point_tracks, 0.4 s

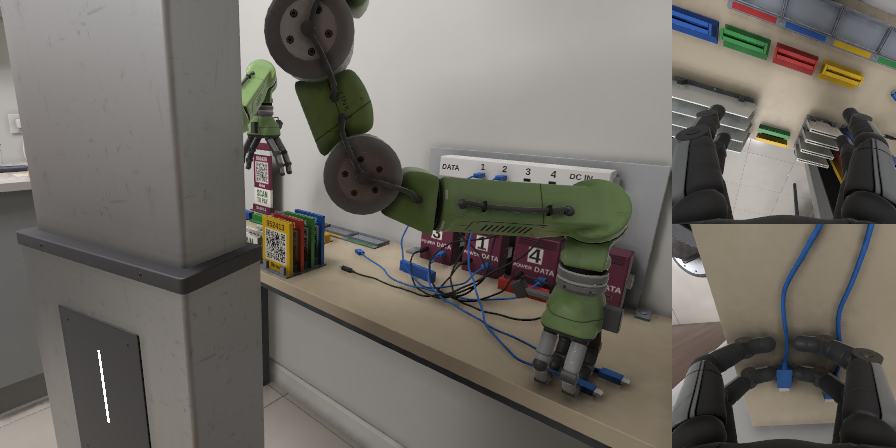R 331 231 596, -2 97 25, 72 -16 68, 15, tips 18 -15 130, 18 16 130, -18 16 130, -18 -16 130. L -211 -164 1202, -2 96 28, 89 15 -44, 126, tips 18 74 147, 18 -74 147, -18 -74 147, -18 74 147. Base. Camera 367, 2 -97 -26
0: (575.4, 306.1, 0.566)
1: (557.6, 386.7, 0.584)
2: (565.9, 376.4, 0.608)
3: (0.018, -0.015, 0.130)
4: (0.018, 0.016, 0.130)
5: (-0.018, 0.016, 0.130)
6: (-0.018, -0.016, 0.130)
10: (262.3, 125.4, 1.168)
11: (284.1, 169.6, 1.170)
12: (243.8, 165.0, 1.234)
13: (0.018, 0.074, 0.147)
14: (0.018, -0.074, 0.147)
15: (-0.018, -0.074, 0.147)
16: (-0.018, 0.074, 0.147)
base: (0.000, 0.000, 0.000)

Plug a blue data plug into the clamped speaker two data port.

0: (575.2, 306.5, 0.566)
1: (558.6, 385.6, 0.588)
2: (564.7, 378.1, 0.605)
3: (0.018, -0.011, 0.131)
4: (0.018, 0.010, 0.131)
5: (-0.018, 0.016, 0.131)
6: (-0.018, -0.016, 0.131)
10: (262.3, 125.4, 1.168)
11: (284.1, 169.6, 1.170)
12: (243.9, 165.1, 1.234)
